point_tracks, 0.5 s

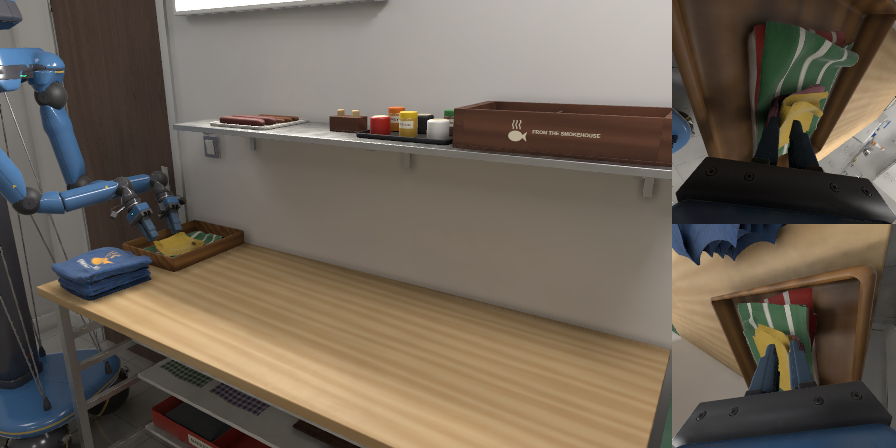R -689 47 2047, 54 84 -7, -65 46 60, 18. L -626 21 2136, 40 88 -25, 64 -46 -62, 18. Base. Camera 724, -2 -95 -30
0: (135.0, 208.7, 2.055)
1: (153.8, 233.1, 2.036)
2: (149.3, 237.7, 2.059)
10: (165.5, 201.8, 2.166)
11: (177.6, 226.3, 2.124)
12: (173.1, 230.7, 2.147)
base: (0.000, 0.000, 0.000)

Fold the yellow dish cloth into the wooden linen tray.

0: (129.2, 198.9, 2.059)
1: (147.9, 223.1, 2.039)
2: (143.5, 227.8, 2.062)
10: (160.1, 192.4, 2.169)
11: (172.1, 216.6, 2.127)
12: (167.7, 221.1, 2.151)
